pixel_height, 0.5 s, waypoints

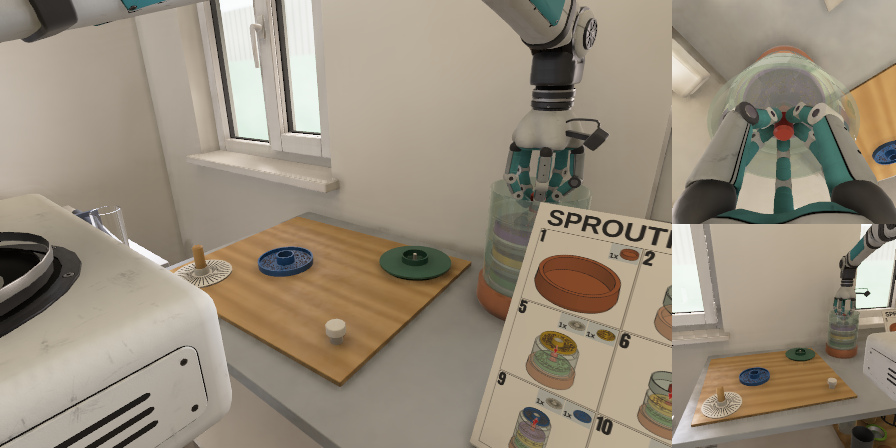R 329 231 656, -1 100 1, -74 -2 67, 21, tips 0 -18 147, 17 -6 146, 12 14 147, -12 15 147, -18 -5 147. Base. Camera 434, -2 36 93, 100 6 0

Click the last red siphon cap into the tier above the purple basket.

R538194209500500500524t500486500i514496500m508511500r493511499l487495499 B500500500
